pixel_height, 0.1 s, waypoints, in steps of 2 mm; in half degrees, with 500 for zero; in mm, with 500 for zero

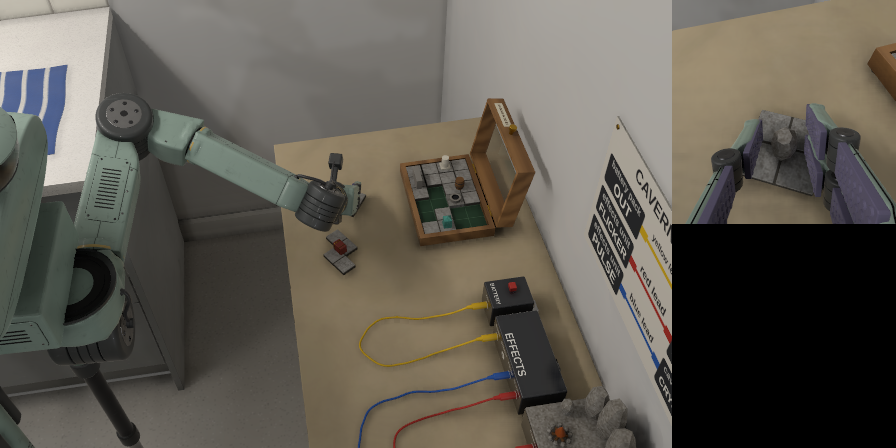R -49 1139 1086, 15 65 75, 98 0 -19, 34. Camera 1976, -4 75 66, 100 6 0

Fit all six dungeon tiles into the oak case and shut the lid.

R344191419500500500481
